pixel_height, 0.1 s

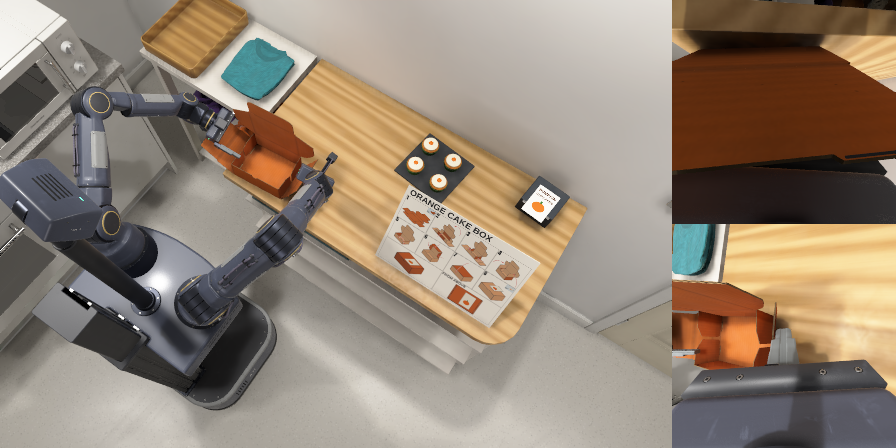R -79 1559 817, -11 78 61, 87 37 -32, 0. L -312 1585 952, 84 40 -37, 45 -14 88, 103. Base. Camera 1671, 0 93 38, 100 0 0

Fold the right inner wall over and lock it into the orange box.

R302164128497503495500 L244141082502501500501 B500500500
